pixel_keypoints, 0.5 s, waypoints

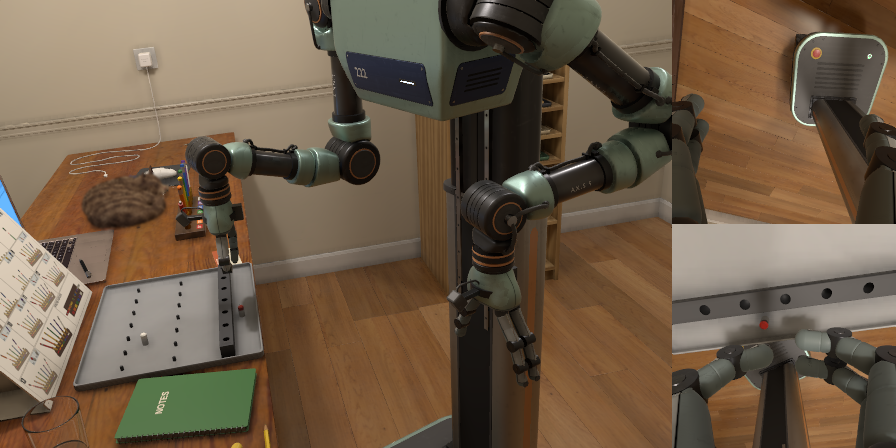R -216 86 1279, 10 90 43, -11 -42 90, 16, tips 0 -17 130, 12 16 131, -12 16 131. L 241 194 973, 9 91 40, -50 -31 81, 126, tips 0 75 145, 12 -74 147, -12 -74 147. Base. Camera 1429, -9 -91 -40

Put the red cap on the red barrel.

R390499485399587485401575481t500501499i500500500m500500499 L655584500 B500500500
